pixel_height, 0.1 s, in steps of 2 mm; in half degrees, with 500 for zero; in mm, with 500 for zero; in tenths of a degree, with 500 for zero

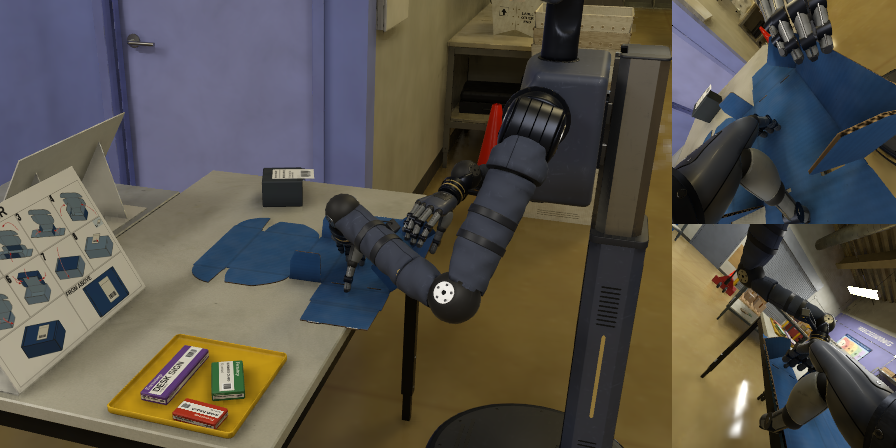R 207 751 1660, -40 84 -36, -42 -52 -74, 83, tips 18 -4 124, 21 94 125, 4 94 125, -12 94 121, -27 94 107. L 45 802 1606, -6 100 2, -23 1 -97, 96, tips 15 20 118, 20 -112 120, 3 -116 119, -13 -115 117, -29 -112 97. Base. Camera 1572, 0 39 92, 100 -1 0

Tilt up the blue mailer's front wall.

R418241413506511488483t493508501i500500500m500500500l500500500 L353280378500501499500t500484505i501506502m501504502r500500500l500500500 B500500500
